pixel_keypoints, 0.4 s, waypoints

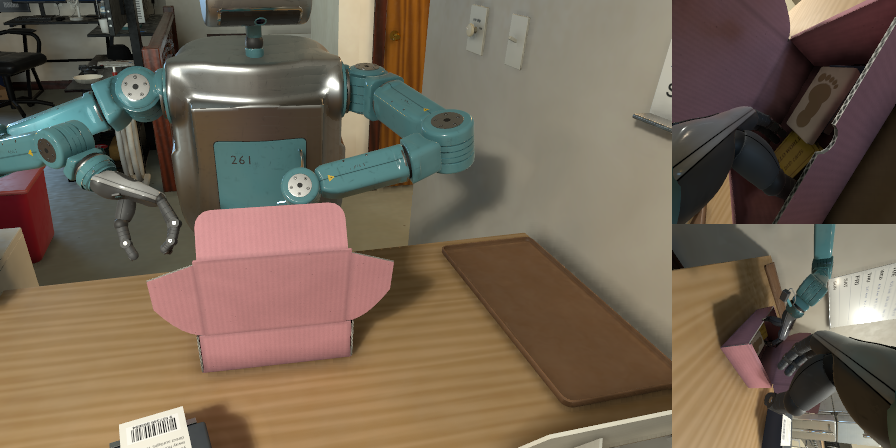R -304 41 850, 19 98 -11, 98 -19 2, 39, tips 15 20 124, 21 74 125, 4 74 125. L -52 162 907, 16 88 45, 8 -47 88, 79, tips 15 0 124, 21 -94 125, 4 -94 125. Base. Camera 593, 1 -88 -47

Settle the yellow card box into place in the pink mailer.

R303430500295542500333531500t500500500i500501500m500500500 L455550500472615495465661506t500494500i500507500m500506500
